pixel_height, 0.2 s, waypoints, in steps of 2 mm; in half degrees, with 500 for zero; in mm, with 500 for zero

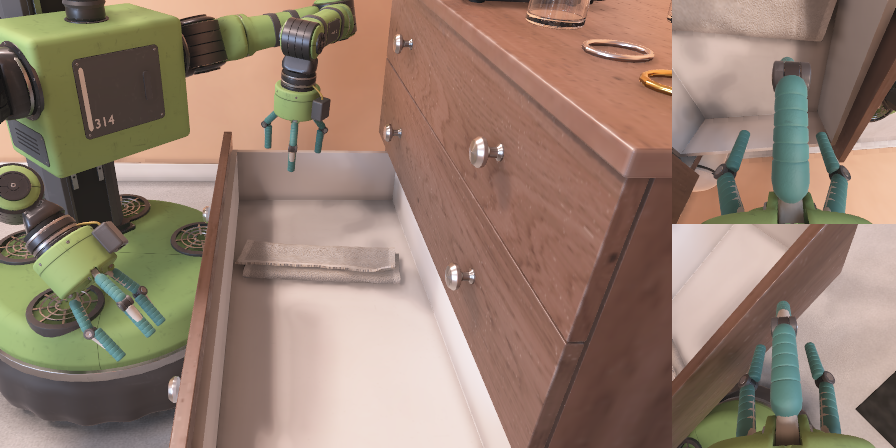R -221 507 535, 68 67 -31, -29 -16 -95, 62. L -60 473 1008, -6 100 4, -85 -3 -52, 101. Camera 961, 3 53 85, 100 -6 0

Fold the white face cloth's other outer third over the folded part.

done
